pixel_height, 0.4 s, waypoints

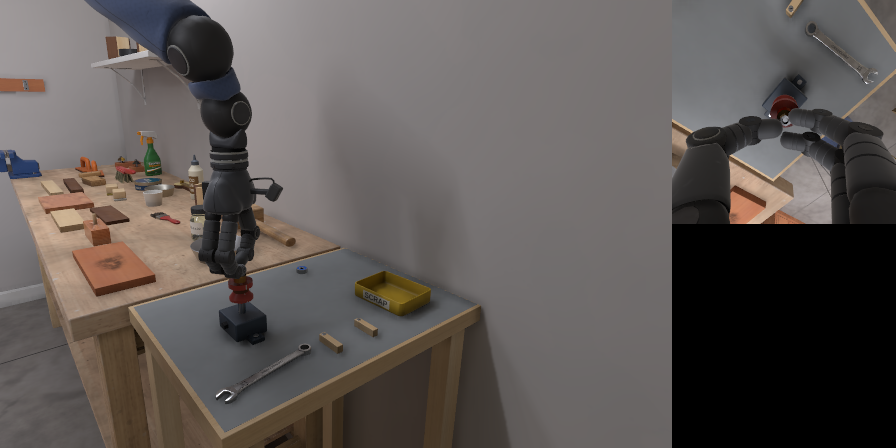R -169 291 676, 0 100 -1, -24 -1 -97, 1, tips 0 -13 159, 15 14 161, -15 7 158. Base. Camera 405, 0 29 96, 100 -1 0

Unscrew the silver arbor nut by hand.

R235271113500411501499t500505497i500492496m500500500 B500500500
